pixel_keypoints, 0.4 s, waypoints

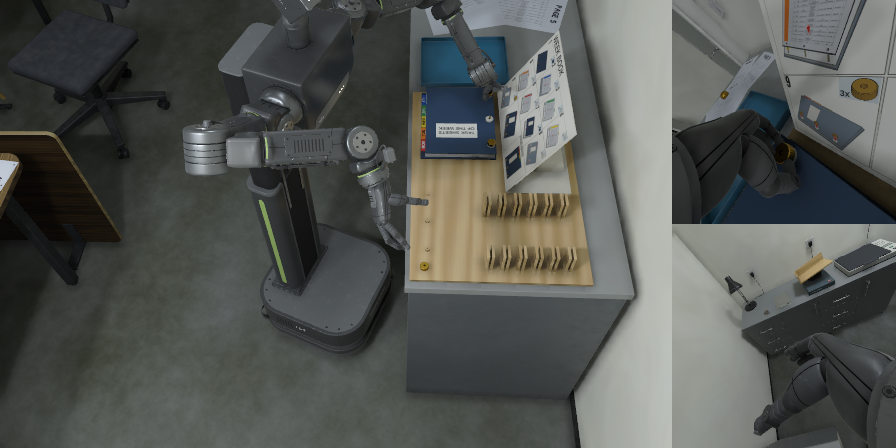R 160 1 1331, 87 41 27, -41 91 -8, 81, tips 13 -10 103, 18 89 104, 3 90 105, -11 90 102, -24 88 86. L 505 -430 2164, 6 57 82, -45 75 -49, 11, tips 14 -22 90, 15 -55 91, 5 -37 60, -8 -34 53, -18 -33 48. Base. Camera 1624, -8 -56 -82

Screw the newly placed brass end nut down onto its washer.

R527462500 L655266499647307503652305497t501491497i502508497m500500496r500500497l501500497 B500500500
